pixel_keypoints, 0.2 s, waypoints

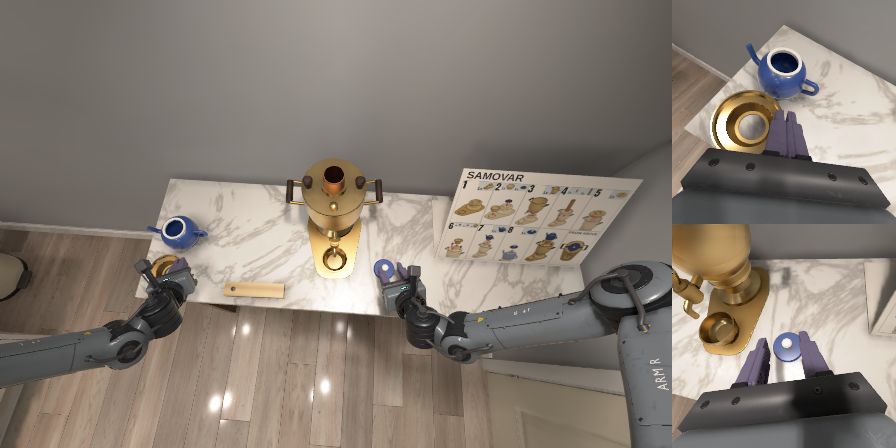R 146 126 841, -17 -43 89, 97 -21 8, 42. L -414 108 834, -23 -40 89, 95 -30 11, 4. Base. Head 5 69. Camera 916, 0 -36 -93

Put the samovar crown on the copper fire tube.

R570611500 L340593485354552486348554487 B500500500 E500500
